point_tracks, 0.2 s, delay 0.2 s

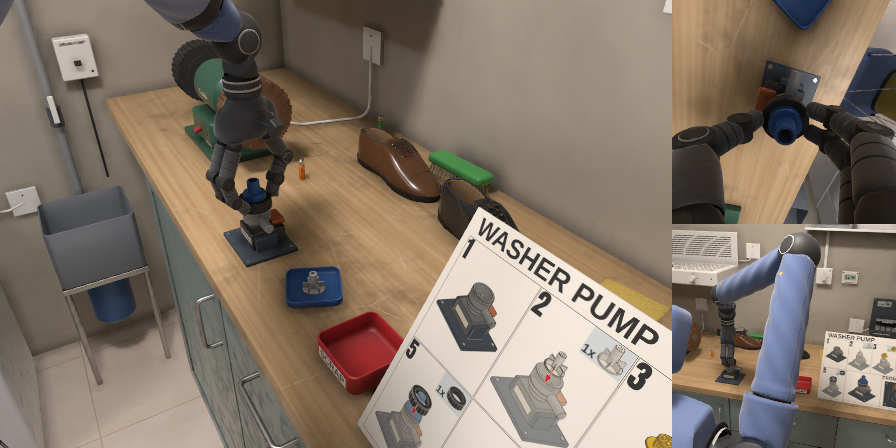R -141 -54 943, 3 85 53, -74 37 -56, 48, tips 0 -36 176, 15 35 178, -15 35 178. Base. Camera 559, -2 -85 -53
0: (246.5, 127.5, 0.879)
1: (270.1, 185.6, 0.962)
2: (237.8, 198.9, 0.924)
3: (0.000, -0.036, 0.176)
4: (0.015, 0.035, 0.178)
5: (-0.015, 0.035, 0.178)
base: (0.000, 0.000, 0.000)

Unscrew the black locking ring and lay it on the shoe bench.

0: (245.9, 126.5, 0.880)
1: (255.1, 184.1, 0.966)
2: (251.4, 198.7, 0.921)
3: (0.000, -0.015, 0.170)
4: (0.015, 0.020, 0.174)
5: (-0.015, 0.020, 0.174)
